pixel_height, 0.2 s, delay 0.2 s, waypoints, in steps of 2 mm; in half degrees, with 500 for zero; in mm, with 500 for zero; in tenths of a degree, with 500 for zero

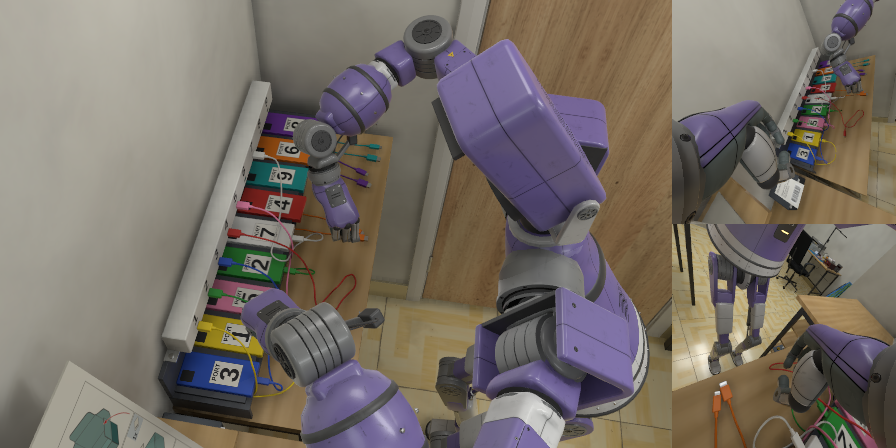R 18 1108 767, -1 100 5, 43 5 -90, 5, tips 17 33 107, 18 62 108, 6 43 74, -10 40 66. L -70 815 379, 0 100 0, 58 0 -82, 5, tips 17 -32 106, 18 -62 108, 6 -43 74, -10 -41 66. Base. Camera 2078, 0 82 58, 100 0 0

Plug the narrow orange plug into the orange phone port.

R341206492501561496499t500500500i500501500m500500499r500500499 L283340632500499500500t500500501m500500499r500500500 B500500500
